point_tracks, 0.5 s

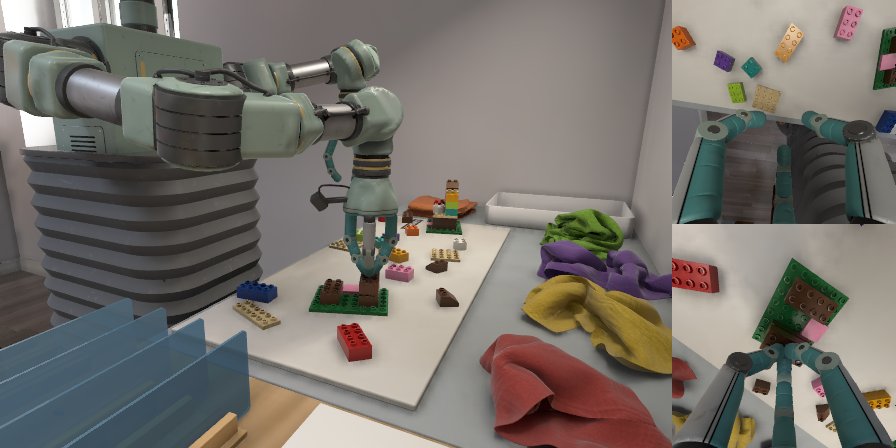R 56 69 714, 0 97 24, 13 -23 96, 0, tips 0 -7 147, 7 4 147, -6 4 148. L 35 -107 960, 0 97 24, 21 23 -95, 47, tips 0 32 146, 27 -16 146, -27 -16 147. Base. Camera 317, 0 -97 -24
0: (370.3, 193.2, 0.686)
1: (368.2, 266.6, 0.705)
2: (368.9, 262.7, 0.724)
3: (0.000, -0.007, 0.147)
4: (0.007, 0.004, 0.147)
5: (-0.006, 0.004, 0.148)
10: (351.2, 119.9, 0.931)
11: (354.4, 177.2, 0.928)
12: (347.1, 173.3, 0.992)
13: (0.000, 0.032, 0.146)
14: (0.027, -0.016, 0.146)
15: (-0.027, -0.016, 0.147)
base: (0.000, 0.000, 0.000)

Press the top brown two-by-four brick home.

0: (370.0, 205.8, 0.691)
1: (368.0, 278.4, 0.710)
2: (368.6, 274.2, 0.729)
3: (0.000, 0.000, 0.144)
4: (-0.002, -0.001, 0.142)
5: (0.003, -0.003, 0.142)
10: (351.1, 119.8, 0.932)
11: (354.3, 177.1, 0.929)
12: (346.9, 173.3, 0.992)
15: (-0.027, -0.015, 0.147)
